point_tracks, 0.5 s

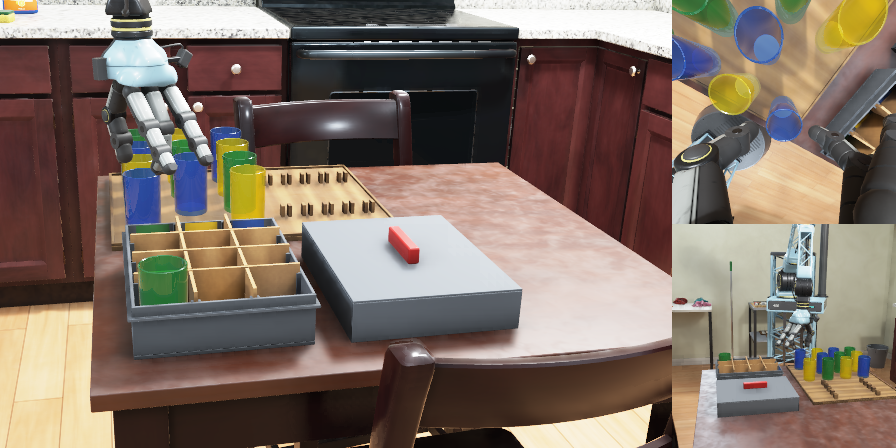R -297 -106 1338, 0 95 31, 70 22 -68, 68, tips 0 -47 176, 30 124 157, 0 44 178, -30 122 159. Camera 1247, 3 -94 -33
0: (134.2, 74.7, 1.301)
1: (124.5, 148.9, 1.368)
2: (155.9, 158.6, 1.308)
3: (0.000, -0.047, 0.176)
4: (0.030, 0.124, 0.157)
5: (0.000, 0.044, 0.178)
6: (-0.030, 0.122, 0.159)

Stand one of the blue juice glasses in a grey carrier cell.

0: (134.5, 91.4, 1.308)
1: (127.0, 165.1, 1.371)
2: (153.8, 174.0, 1.320)
3: (0.000, -0.040, 0.176)
5: (0.000, 0.037, 0.178)
6: (-0.030, 0.125, 0.157)
